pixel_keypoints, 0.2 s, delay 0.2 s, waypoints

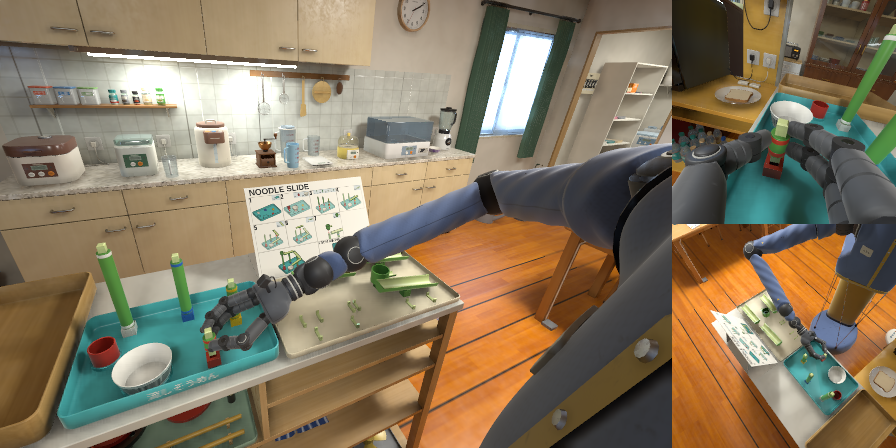R -263 238 660, -83 46 -31, -53 -50 68, 17, tips 0 -27 176, 15 12 178, -15 13 179. Base. Camera 595, 5 -90 -44

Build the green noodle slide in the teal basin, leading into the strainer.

R428623506381672515379661499t500517494i500489496m500483493 B500500500
